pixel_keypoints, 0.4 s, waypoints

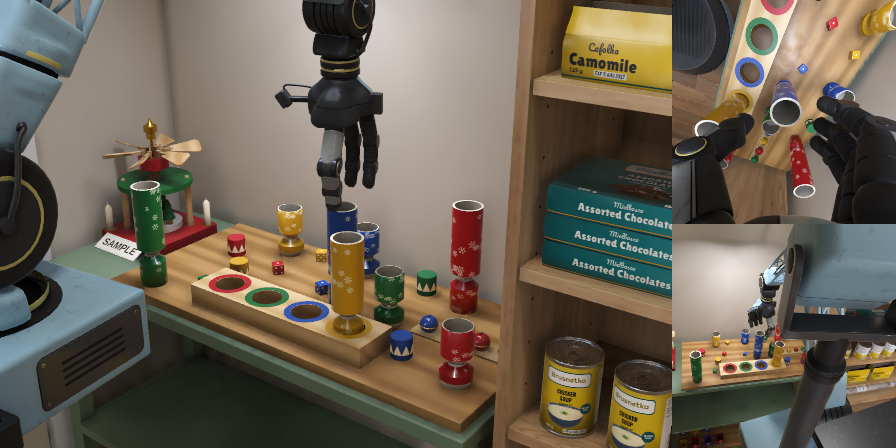R 10 -63 1413, 2 92 40, 27 -39 88, 78, tips 0 -51 176, 30 49 178, 0 50 178, -30 49 178. Camera 717, -1 -93 -38

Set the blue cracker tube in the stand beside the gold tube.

R504336505496461504513427506t500499500i500501500m500500500r500501500
